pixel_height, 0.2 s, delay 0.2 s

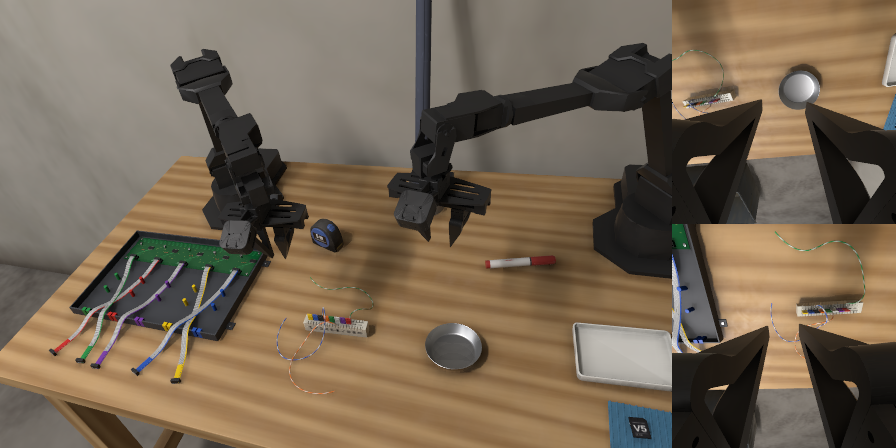R -209 619 675, 2 100 -1, 97 -2 -26, 25. L 75 576 618, -2 100 -4, 88 0 -48, 36. Camera 795, -10 64 76, 99 16 0

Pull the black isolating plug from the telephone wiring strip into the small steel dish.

R272262160488471492489 L430256186493527515500
